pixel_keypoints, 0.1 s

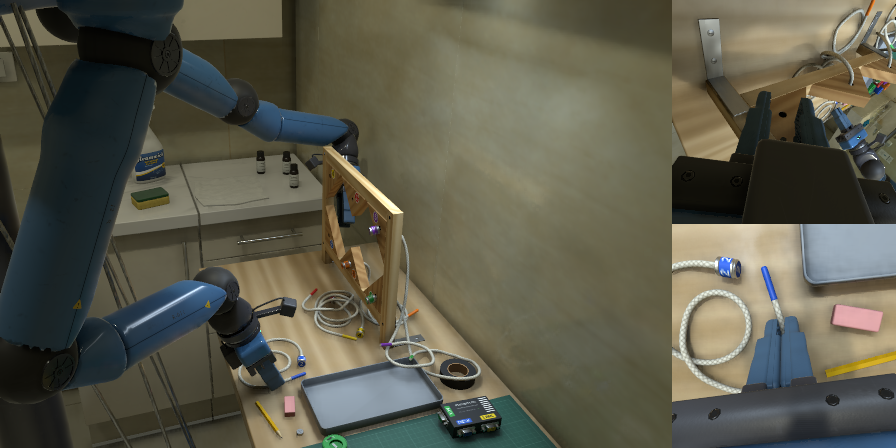R -110 273 1078, 36 76 55, 41 40 -82, 5. L 25 -9 1451, 3 96 -28, 28 -28 -92, 26. Base. Camera 731, 2 -90 -43

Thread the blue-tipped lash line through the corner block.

R407661499435723497438734501 L508423500 B500500500
